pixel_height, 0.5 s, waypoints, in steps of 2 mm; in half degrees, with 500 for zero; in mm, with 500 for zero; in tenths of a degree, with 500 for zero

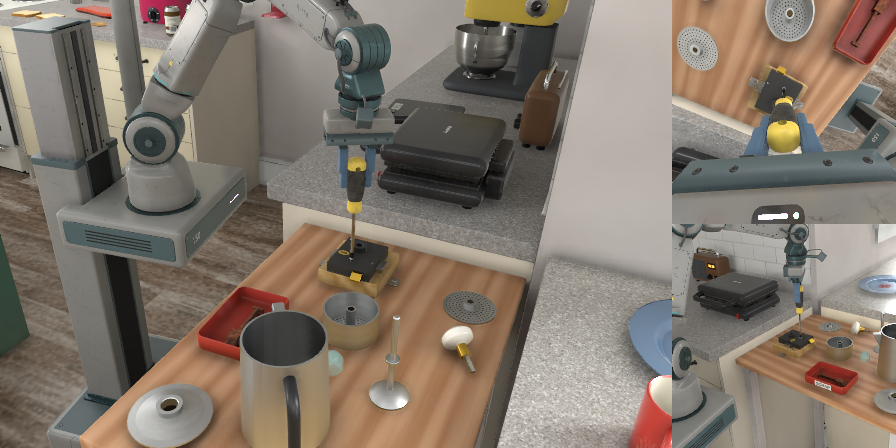R 45 436 932, 0 100 2, -99 0 -14, 31. Base. Camera 1493, 1 49 87, 100 -3 0

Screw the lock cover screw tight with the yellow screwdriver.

R355175532500473501490 B500500500
